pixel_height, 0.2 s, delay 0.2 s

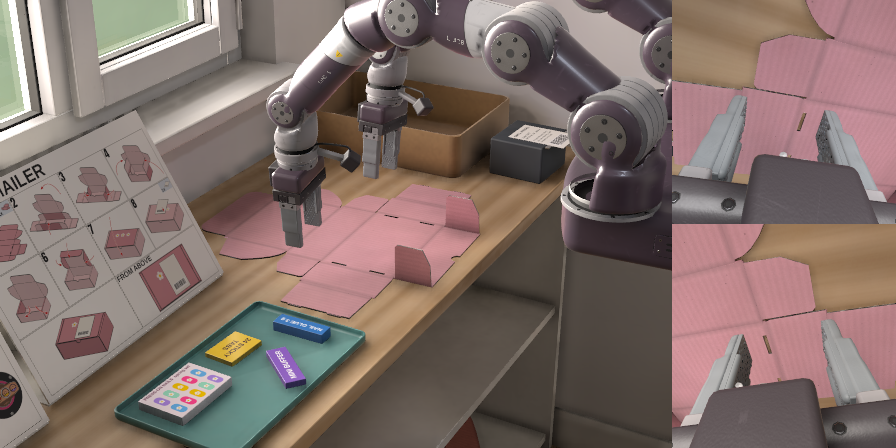R 65 798 1888, -7 99 -9, 51 11 85, 60. L -69 799 1638, 4 99 9, 41 -10 90, 60. Base. Camera 877, -1 44 90, 100 2 0

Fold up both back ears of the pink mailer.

R371181043503503501500 L294244043500497503500 B500500500
